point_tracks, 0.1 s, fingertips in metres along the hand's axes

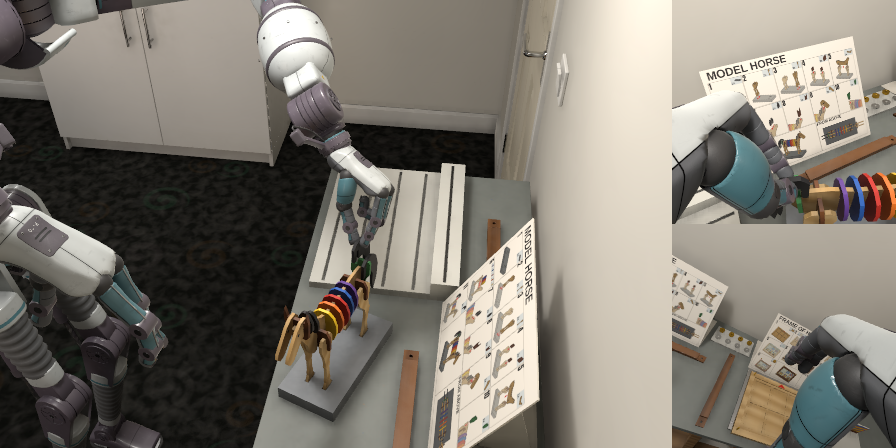R -269 116 824, 2 76 65, 95 18 -24, 119, tips 21 -14 152, 30 130 154, 6 130 155. L 47 24 1392, -9 96 27, -96 -16 24, 0, tips 21 -47 153, 25 -67 155, 9 -56 79. Base. Camera 1152, -2 -76 -65
0: (66.9, 247.6, 0.746)
1: (41.4, 313.6, 0.841)
2: (150.2, 340.3, 0.807)
3 thumb: (0.021, -0.014, 0.152)
4 index: (0.030, 0.130, 0.154)
5 middle: (0.006, 0.130, 0.155)
10: (366.2, 173.4, 1.360)
11: (354.7, 234.6, 1.394)
12: (364.9, 236.3, 1.390)
13 thumb: (0.021, -0.047, 0.153)
14 index: (0.025, -0.067, 0.155)
15 middle: (0.009, -0.056, 0.079)
base: (0.000, 0.000, 0.000)

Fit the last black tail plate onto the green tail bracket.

0: (66.6, 247.0, 0.746)
1: (41.2, 313.1, 0.841)
2: (150.0, 339.7, 0.807)
10: (366.2, 175.8, 1.363)
11: (354.8, 236.8, 1.398)
12: (365.0, 238.5, 1.393)
13 thumb: (0.024, -0.063, 0.147)
14 index: (0.028, -0.052, 0.149)
